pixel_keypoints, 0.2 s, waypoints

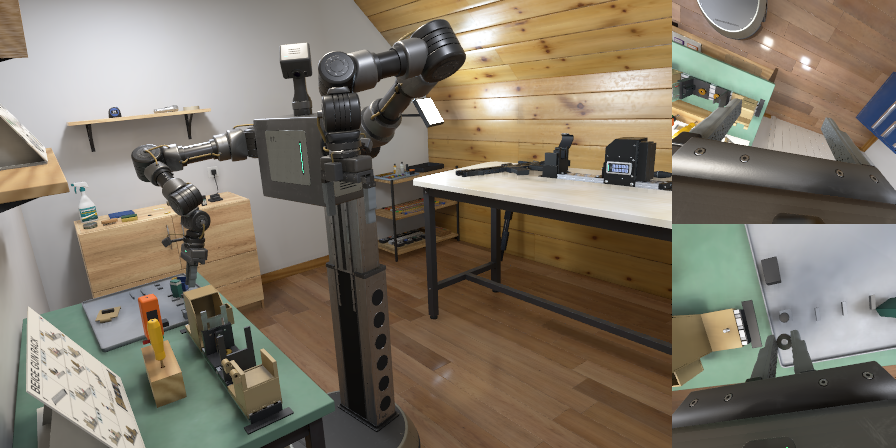R -480 193 1536, -12 99 12, -57 -17 80, 20. L 29 -22 983, 9 96 27, 67 14 -73, 110. Base. Camera 1527, -9 -96 -27

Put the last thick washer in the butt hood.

R355521482357577484351575476 L508398500 B500500500
